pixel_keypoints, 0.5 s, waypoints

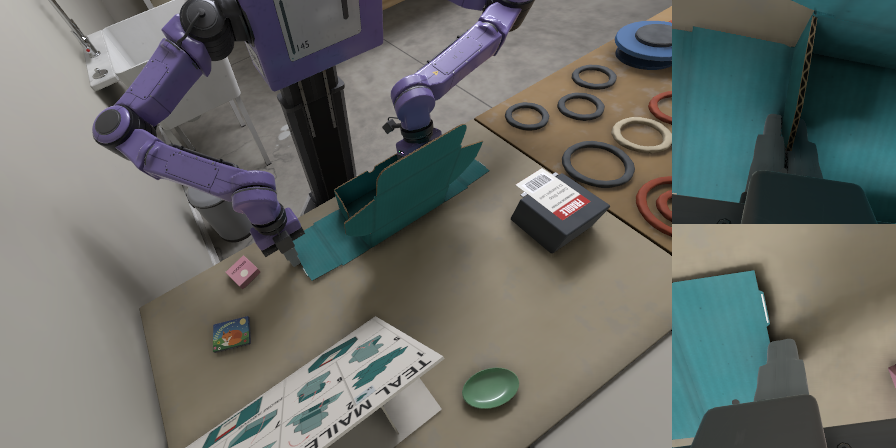R -98 79 733, 25 65 72, -84 51 -17, 0. L 219 -108 790, 30 72 63, -85 50 -18, 7. Base. Camera 653, -15 -54 -83

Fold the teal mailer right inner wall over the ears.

R418509473461536472453548482 L581372505584438505590433503 B500500500
